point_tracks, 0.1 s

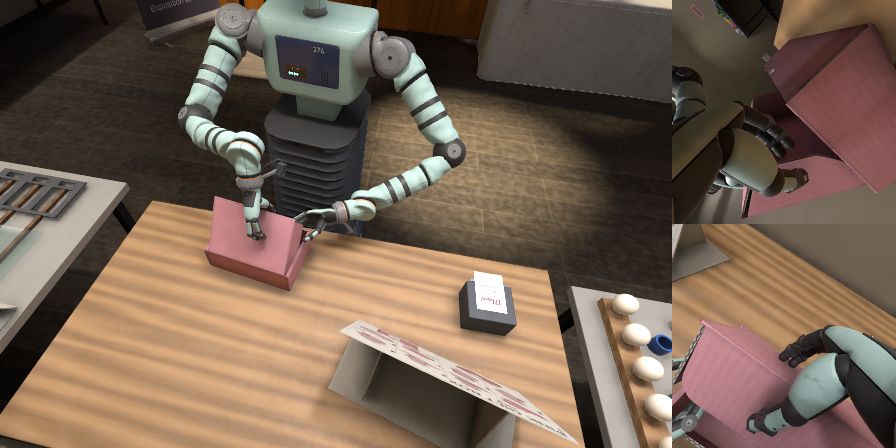R -182 0 934, 28 49 83, -31 86 -40, 65, tips 13 0 105, 18 76 106, 3 79 105. L -100 32 983, -55 69 -46, 83 45 -33, 24, tips 12 -21 104, 18 -57 105, 3 -58 105. Base. Camera 1689, 4 -62 -78
0: (243.7, 198.3, 0.835)
1: (272.3, 209.4, 0.951)
2: (259.8, 236.9, 0.917)
3: (0.013, 0.000, 0.105)
4: (0.018, 0.076, 0.106)
5: (0.003, 0.079, 0.105)
10: (323.8, 205.8, 1.038)
11: (305.6, 238.2, 0.976)
12: (293.0, 230.9, 0.990)
13: (0.012, -0.021, 0.104)
14: (0.018, -0.057, 0.105)
15: (0.003, -0.058, 0.105)
base: (0.000, 0.000, 0.000)

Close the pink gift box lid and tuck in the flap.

0: (245.2, 197.6, 0.841)
1: (272.0, 212.2, 0.954)
2: (261.6, 234.4, 0.925)
3: (0.013, 0.006, 0.105)
4: (0.018, 0.075, 0.106)
5: (0.003, 0.077, 0.105)
10: (328.5, 200.9, 1.052)
11: (310.9, 232.6, 0.989)
12: (298.3, 225.4, 1.003)
13: (0.013, -0.021, 0.104)
14: (0.018, -0.058, 0.105)
15: (0.003, -0.057, 0.105)
